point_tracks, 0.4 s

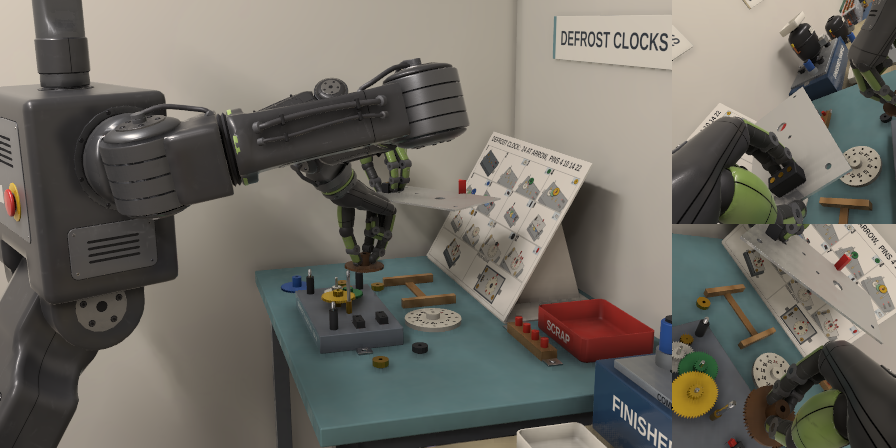R 46 51 1357, 5 97 25, 79 -19 58, 8, tips 16 33 124, 24 56 126, 6 56 125, -10 42 56, -22 41 51. L 96 -69 1535, 25 97 -2, -64 19 75, 26, tips 16 -25 124, 24 -66 126, 6 -66 126, -11 -43 56, -22 -42 51. Base. Camera 514, -3 -97 -24
0: (360.6, 181.7, 1.326)
1: (357.1, 256.4, 1.349)
2: (370.2, 252.7, 1.365)
3: (0.016, 0.033, 0.124)
4: (0.024, 0.056, 0.126)
5: (0.006, 0.056, 0.125)
6: (-0.010, 0.042, 0.056)
7: (-0.022, 0.041, 0.051)
10: (371.3, 121.5, 1.538)
11: (379.3, 187.8, 1.552)
12: (396.6, 182.3, 1.518)
13: (0.016, -0.025, 0.124)
14: (0.024, -0.066, 0.126)
15: (0.006, -0.066, 0.126)
16: (-0.011, -0.043, 0.056)
17: (-0.022, -0.042, 0.051)
base: (0.000, 0.000, 0.000)

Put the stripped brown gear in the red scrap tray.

0: (409.3, 190.8, 1.251)
1: (407.9, 268.8, 1.278)
2: (417.6, 265.5, 1.289)
3: (0.017, 0.051, 0.118)
4: (0.021, 0.044, 0.122)
5: (0.006, 0.049, 0.122)
6: (-0.011, 0.042, 0.056)
7: (-0.021, 0.041, 0.051)
10: (371.7, 121.2, 1.536)
11: (382.9, 186.6, 1.544)
12: (394.5, 182.8, 1.521)
13: (0.018, -0.050, 0.116)
14: (0.022, -0.051, 0.122)
15: (0.006, -0.053, 0.120)
